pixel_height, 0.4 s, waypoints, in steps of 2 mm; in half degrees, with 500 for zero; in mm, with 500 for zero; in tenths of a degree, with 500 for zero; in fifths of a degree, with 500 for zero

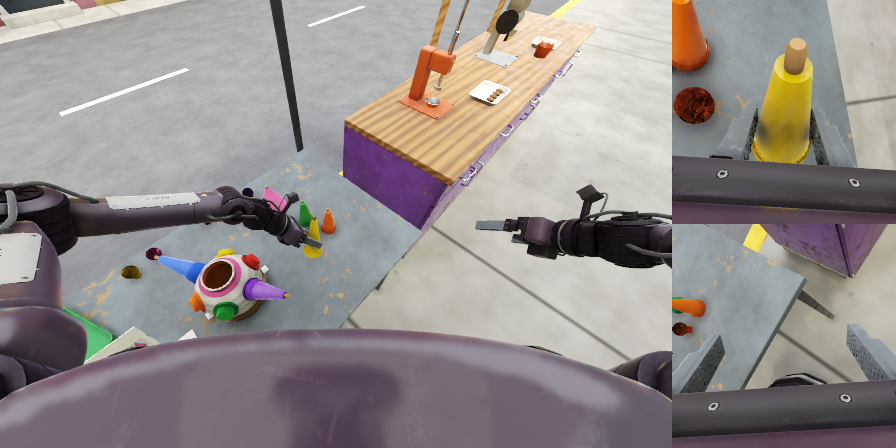R 399 471 275, -26 80 54, 92 37 -10, 110. L -69 632 342, 66 75 4, 47 -37 -80, 45. Base. Head 0 57. Camera 1560, 0 84 54, 100 0 0

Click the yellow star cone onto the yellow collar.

R499232545500500500500 L278231472465468519496 B500500500
